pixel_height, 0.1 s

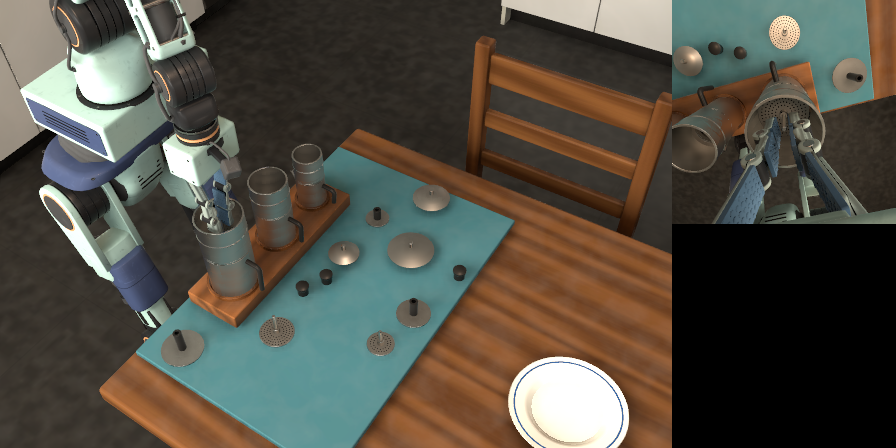R -248 888 841, -1 100 -1, -58 -1 -82, 13. Base. Camera 1090, -5 74 68, 100 7 0

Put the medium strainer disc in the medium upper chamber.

R217213213
